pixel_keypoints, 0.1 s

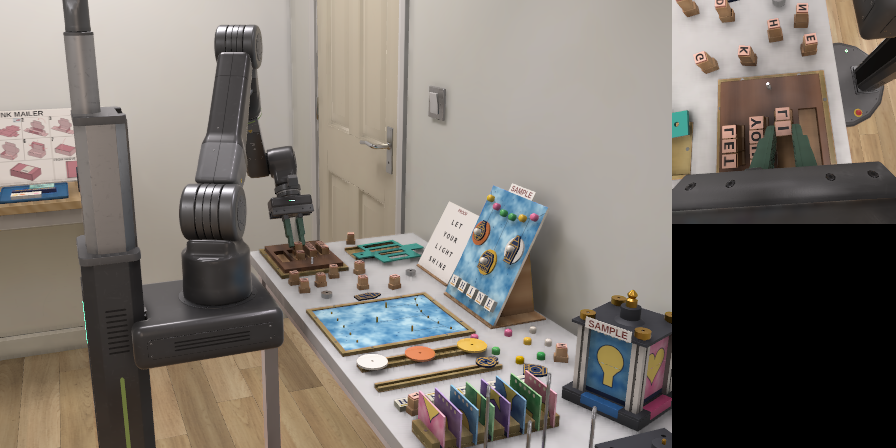R -103 47 1948, 18 96 -21, -94 10 -33, 19. Base. Camera 653, -1 -96 -28

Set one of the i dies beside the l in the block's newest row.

R453466501464530500457532503 B500500500
